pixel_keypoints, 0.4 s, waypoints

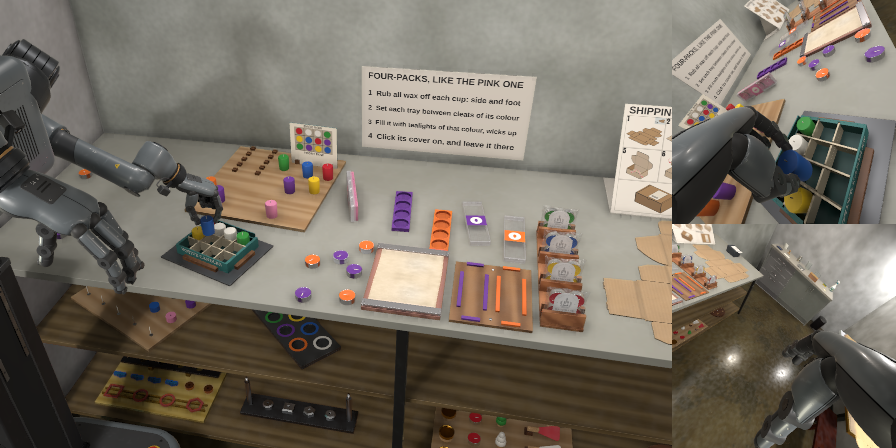R -311 48 815, 3 81 58, 98 9 -17, 96, tips 17 -13 122, 29 106 123, 6 107 125, -18 107 121. L -340 -17 1714, 2 81 58, -92 23 -30, 17, tips 16 -22 124, 25 -67 125, 6 -45 64, -13 -42 57. Base. Camera 1883, -3 -81 -58

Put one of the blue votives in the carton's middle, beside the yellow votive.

R227434500 L367444511368503512377500509t502489498i499511497m500500500r500501500 B500500500
